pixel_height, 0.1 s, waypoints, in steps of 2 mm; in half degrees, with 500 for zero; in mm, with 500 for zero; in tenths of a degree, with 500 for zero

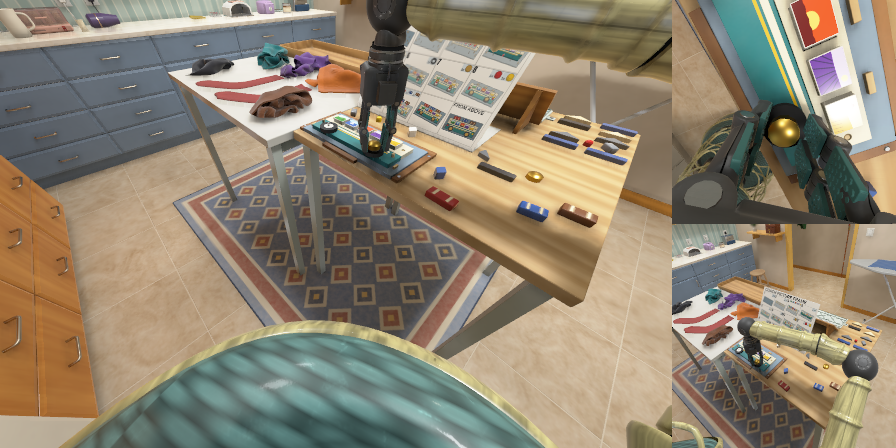R 92 258 499, 0 100 0, 100 0 6, 37. Base. Camera 1135, 0 74 67, 100 0 0

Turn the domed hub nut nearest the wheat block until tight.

R374139438501469500501
